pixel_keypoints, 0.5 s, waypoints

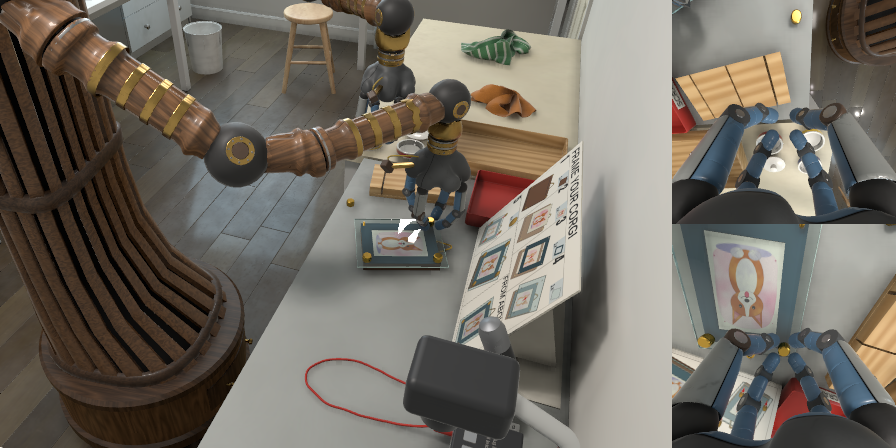R 208 -13 1255, -2 78 63, 61 -49 63, 26, tips 0 -22 179, 23 0 179, 0 23 179, -22 0 179. L 116 -222 1381, -3 77 64, -93 22 -31, 30, tips 0 25 179, 25 0 179, 0 -25 178, -25 0 179. Base. Camera 822, 2 -77 -63

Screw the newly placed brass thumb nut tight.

R600422500599500496588479503t500500500i500500500m500500500r499500500 L551294500537365500556359500t500500500i499500500m500501500r500500500 B500500500
